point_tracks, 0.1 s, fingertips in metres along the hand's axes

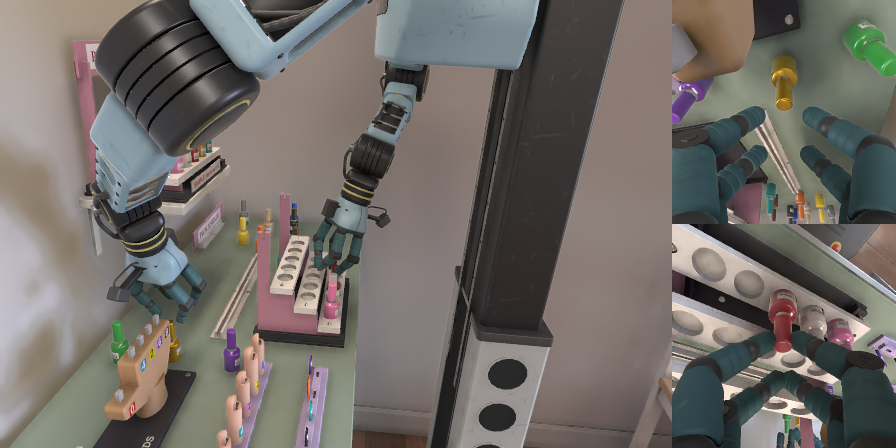R -15 78 884, -36 91 21, 43 36 -82, 8, tips 18 -13 130, 19 12 130, -19 5 129, -19 -6 129. L -261 130 751, 6 76 65, -95 -17 27, 28, tips 19 22 131, 19 -22 131, -19 -22 131, -19 22 131. Base. Camera 511, 6 -93 -37
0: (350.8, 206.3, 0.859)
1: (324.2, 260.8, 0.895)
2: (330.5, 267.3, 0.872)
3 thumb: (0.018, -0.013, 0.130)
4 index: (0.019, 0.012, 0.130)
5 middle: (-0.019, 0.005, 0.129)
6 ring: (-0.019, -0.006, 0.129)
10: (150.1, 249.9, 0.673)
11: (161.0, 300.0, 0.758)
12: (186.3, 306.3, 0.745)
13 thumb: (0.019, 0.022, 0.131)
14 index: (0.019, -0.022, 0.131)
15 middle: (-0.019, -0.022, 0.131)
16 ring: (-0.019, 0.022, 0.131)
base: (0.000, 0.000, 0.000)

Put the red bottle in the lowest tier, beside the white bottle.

0: (350.8, 206.9, 0.859)
1: (325.1, 262.3, 0.892)
2: (329.5, 266.9, 0.876)
3 thumb: (0.018, -0.011, 0.129)
4 index: (0.019, 0.009, 0.129)
5 middle: (-0.019, 0.003, 0.128)
6 ring: (-0.019, -0.004, 0.128)
10: (150.7, 260.7, 0.680)
11: (165.8, 310.3, 0.762)
12: (181.9, 314.4, 0.754)
13 thumb: (0.019, 0.014, 0.131)
14 index: (0.019, -0.015, 0.130)
15 middle: (-0.019, -0.014, 0.131)
16 ring: (-0.019, 0.015, 0.131)
